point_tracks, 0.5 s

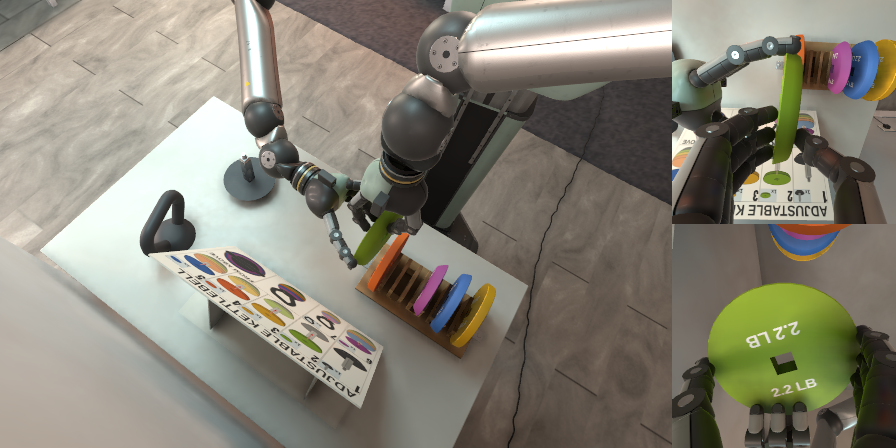R 72 10 704, 78 58 -24, 63 -68 37, 126, tips 0 -78 143, 23 74 146, 0 78 145, -23 74 146. L 77 -6 642, -5 44 90, 81 54 -22, 16, tips 0 18 145, 23 -15 147, 0 -16 147, -23 -17 147. Base. Camera 899, 6 -44 -90
0: (323.5, 190.6, 0.733)
1: (350.4, 257.9, 0.677)
2: (398.8, 201.1, 0.731)
3: (0.000, -0.078, 0.143)
4: (0.023, 0.074, 0.146)
5: (0.000, 0.078, 0.145)
6: (-0.023, 0.074, 0.146)
10: (396.6, 179.7, 0.534)
11: (392.0, 225.6, 0.638)
12: (373.2, 213.5, 0.646)
13: (0.000, 0.018, 0.145)
14: (0.023, -0.015, 0.147)
15: (0.000, -0.016, 0.147)
16: (-0.023, -0.017, 0.147)
base: (0.000, 0.000, 0.000)

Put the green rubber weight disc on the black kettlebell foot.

0: (322.6, 190.8, 0.738)
1: (349.4, 257.3, 0.683)
2: (396.8, 202.2, 0.737)
3: (0.000, -0.036, 0.152)
4: (0.023, 0.052, 0.152)
5: (0.000, 0.053, 0.152)
6: (-0.023, 0.051, 0.153)
10: (400.2, 172.9, 0.519)
11: (396.7, 222.2, 0.622)
12: (374.1, 207.3, 0.632)
13: (0.000, 0.020, 0.144)
14: (0.023, -0.019, 0.147)
15: (0.000, -0.020, 0.147)
16: (-0.023, -0.021, 0.147)
